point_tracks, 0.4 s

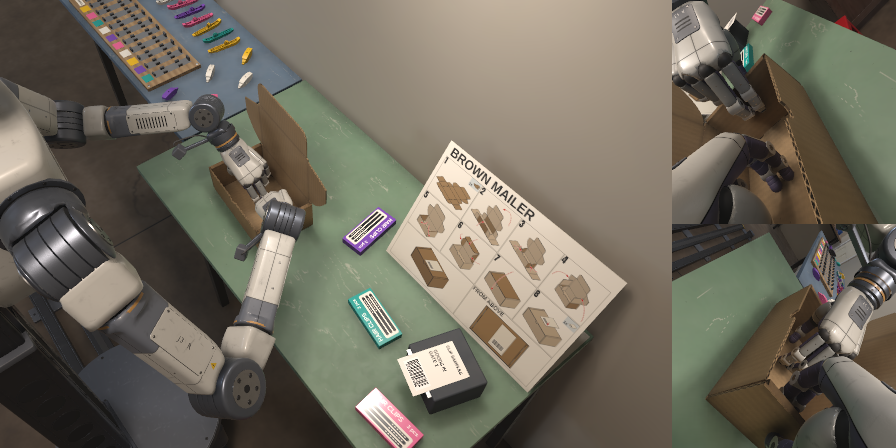R -121 5 1352, 26 37 89, -57 -69 45, 15, tips 17 35 123, 24 66 125, 7 65 125, -10 41 56, -22 41 51. L -200 -76 1449, 15 50 86, -65 -61 46, 44, tips 15 -17 124, 24 -78 125, 6 -75 126, -9 -40 66, -21 -39 59. Base. Camera 1927, 0 -59 -81
0: (261.4, 204.1, 1.245)
1: (285.2, 230.6, 1.344)
2: (276.8, 219.8, 1.360)
3: (0.017, 0.035, 0.123)
4: (0.024, 0.066, 0.125)
5: (0.007, 0.065, 0.125)
6: (-0.010, 0.041, 0.056)
7: (-0.022, 0.041, 0.051)
10: (237.2, 162.3, 1.346)
11: (244.1, 183.7, 1.463)
12: (259.5, 199.2, 1.434)
13: (0.015, -0.017, 0.124)
14: (0.024, -0.078, 0.125)
15: (0.006, -0.075, 0.126)
16: (-0.009, -0.040, 0.066)
17: (-0.021, -0.039, 0.059)
base: (0.000, 0.000, 0.000)

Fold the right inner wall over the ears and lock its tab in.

0: (262.4, 202.1, 1.240)
1: (284.5, 226.7, 1.342)
2: (279.7, 220.5, 1.351)
3: (0.017, 0.053, 0.115)
4: (0.022, 0.052, 0.121)
5: (0.006, 0.052, 0.119)
6: (-0.010, 0.042, 0.056)
7: (-0.021, 0.041, 0.051)
10: (237.6, 165.8, 1.358)
11: (245.9, 188.6, 1.472)
12: (256.8, 199.8, 1.451)
13: (0.013, -0.022, 0.124)
14: (0.023, -0.065, 0.124)
